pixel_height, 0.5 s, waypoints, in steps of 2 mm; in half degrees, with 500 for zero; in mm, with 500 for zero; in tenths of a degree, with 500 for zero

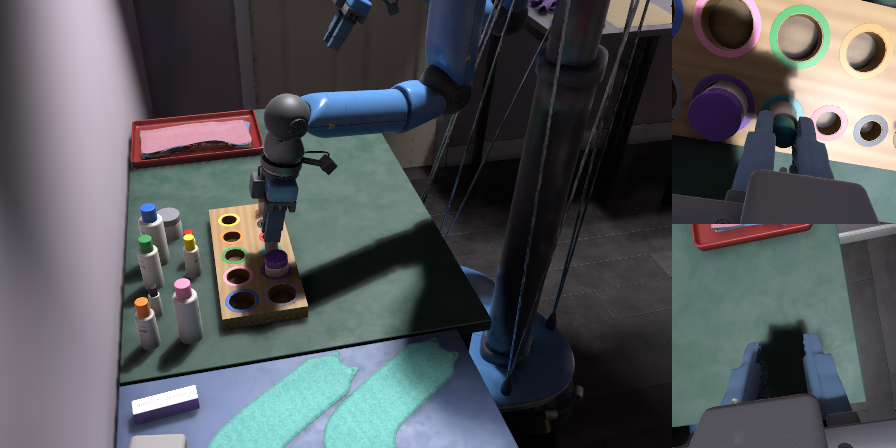R -4 559 1463, -48 87 -11, -23 0 97, 30. L -111 694 908, -17 99 -4, -24 0 97, 17. Base. Camera 1565, 0 60 80, 100 -1 0

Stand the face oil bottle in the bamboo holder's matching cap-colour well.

L270229436500500500515 B500500500
